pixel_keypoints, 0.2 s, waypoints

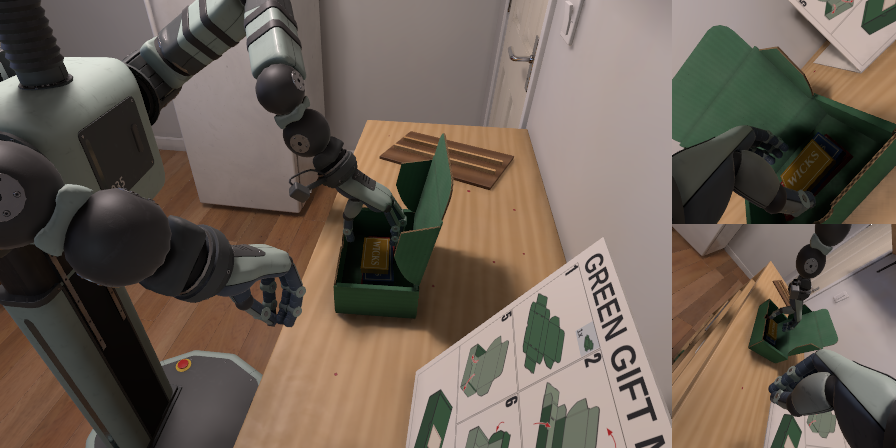R -70 99 469, 21 82 54, 62 -54 58, 0, tips 11 36 104, 18 41 105, 4 43 106, -11 42 102. L 59 22 710, 5 82 57, -99 -5 16, 57, tips 13 -4 104, 17 -74 105, 4 -74 105, -11 -74 102. Base. Camera 1399, -4 -80 -60

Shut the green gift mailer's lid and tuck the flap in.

R418462525460607505471588506t499502499i499498500m500499499r500500500 L519404496497500497546504496t500501500i500499501m500499500r500498500 B500500500
